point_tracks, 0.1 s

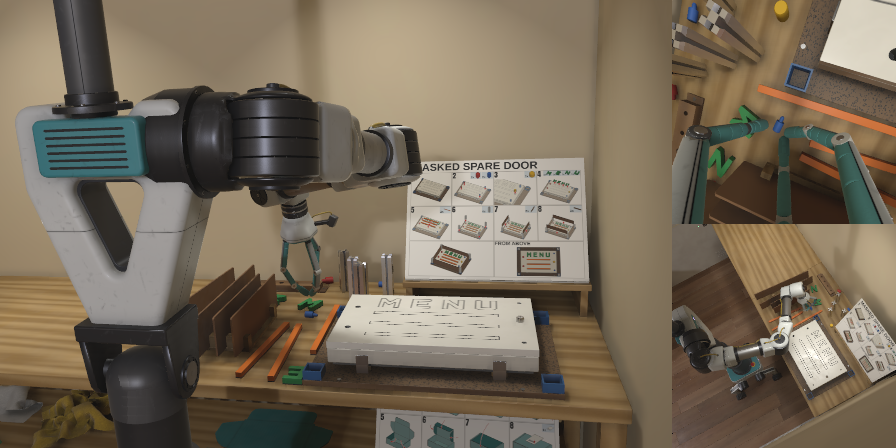R -63 159 1545, 14 90 41, -40 43 -81, 17, tips 0 -31 199, 6 3 200, -6 3 200. Base. Camera 609, -6 -97 -25
0: (300.5, 245.1, 1.495)
1: (312.0, 285.5, 1.560)
2: (305.3, 293.6, 1.530)
3: (0.000, -0.031, 0.199)
4: (0.006, 0.003, 0.200)
5: (-0.006, 0.003, 0.200)
base: (0.000, 0.000, 0.000)

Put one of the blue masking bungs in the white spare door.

0: (297.5, 258.5, 1.512)
1: (308.8, 297.7, 1.578)
2: (302.5, 306.0, 1.548)
